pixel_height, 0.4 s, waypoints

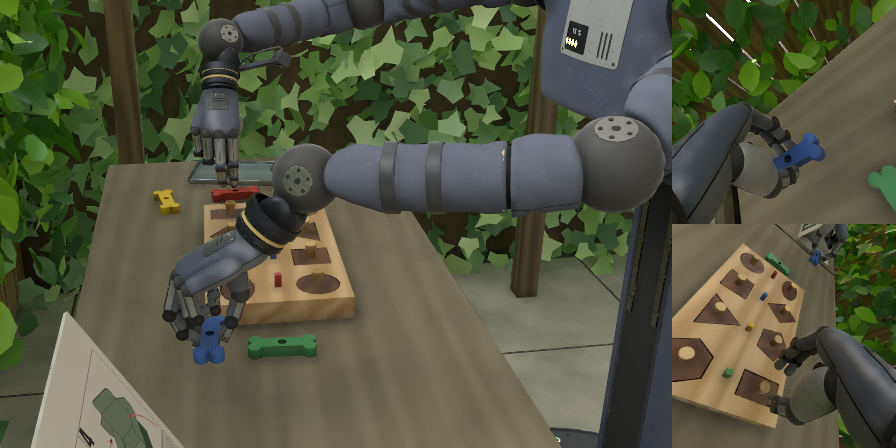R -169 491 1315, 0 100 0, 3 0 -100, 29, tips 14 25 124, 23 69 125, 6 69 125, -10 41 66, -22 39 59. L -142 511 856, -4 100 0, 100 4 9, 16, tips 15 -30 124, 24 -61 125, 7 -62 125, -10 -41 58, -21 -40 53. Base. Camera 594, 0 40 92, 100 -1 0

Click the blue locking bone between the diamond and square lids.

R229174103499500500501t500500500i500500500m500500500r500500500l501500500 L224293095500535500486t502484495i499509497m499508497r500499499l500499499 B499500500
